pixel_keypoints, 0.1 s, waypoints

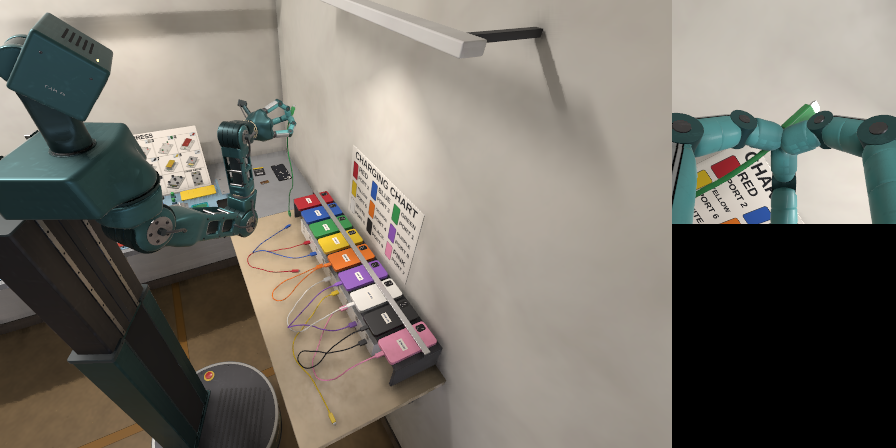R -140 -340 1033, 74 -45 51, 60 7 -80, 0, tips 0 -9 136, 5 3 134, -9 5 137. Base. Camera 1016, 3 -74 -67

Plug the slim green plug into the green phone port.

R416353542451348536454346528t500515489i484491485m520488481 B500500500
